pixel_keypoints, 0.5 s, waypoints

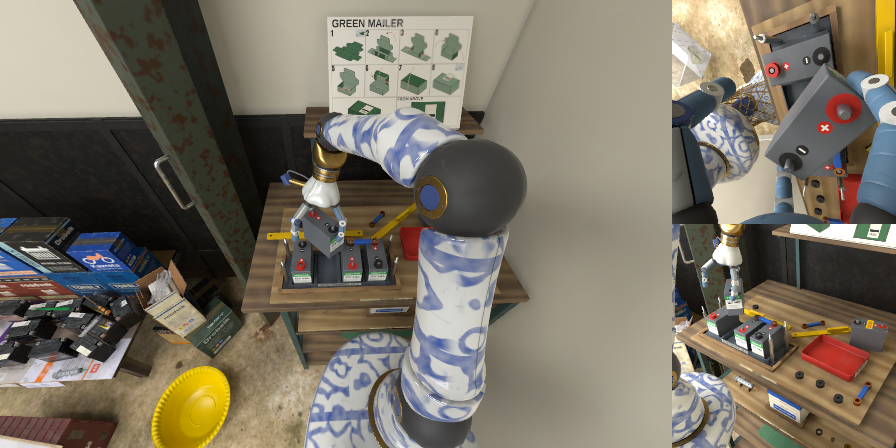R -59 13 633, -22 80 55, 67 -28 68, 116, tips 0 -58 147, 61 35 146, -60 35 146. Base. Camera 1549, 0 -67 -74

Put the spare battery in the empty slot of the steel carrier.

R489480532456523598498527510t500500500i445488492m554489492 B500500500
